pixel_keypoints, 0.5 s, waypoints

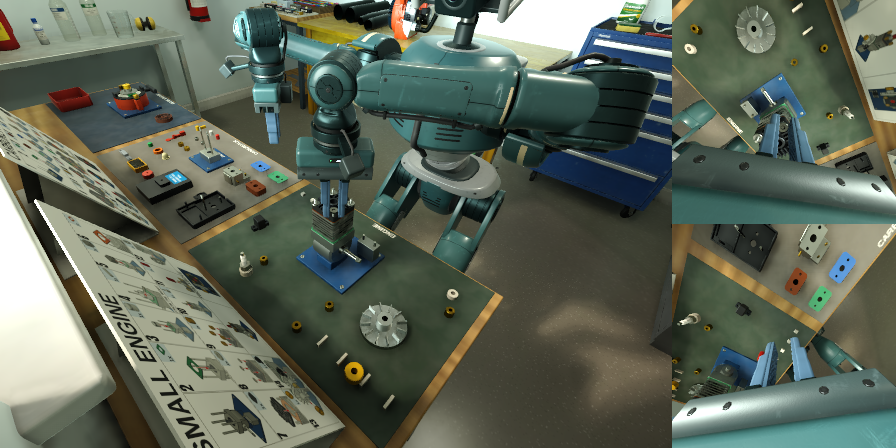R -137 -200 733, -2 75 67, -2 -67 75, 20. L -3 -26 553, -2 75 67, -100 0 -3, 14. Base. Camera 528, 2 -75 -67

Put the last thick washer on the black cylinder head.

R432283500 L498389516489482513505482513
